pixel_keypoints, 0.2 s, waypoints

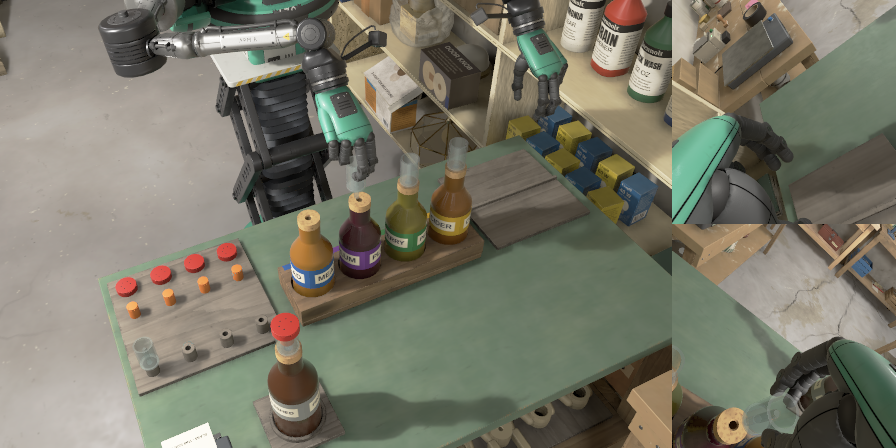R 32 -100 1128, 2 69 72, 44 64 -63, 27, tips 15 25 124, 24 67 125, 6 66 125, -10 43 56, -22 42 51. L 381 -238 1319, 2 70 71, -48 -62 63, 53, tips 15 -13 124, 24 -80 126, 7 -81 125, -10 -40 66, -22 -40 59. Base. Camera 1043, -3 -70 -71

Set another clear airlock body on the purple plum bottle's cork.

R522329507517405504526422512t501513497i499493499m500494498r500499500l500500500 L703238500680306499702332501t500500500i500500500m500500500r500500499l500500500 B500500500
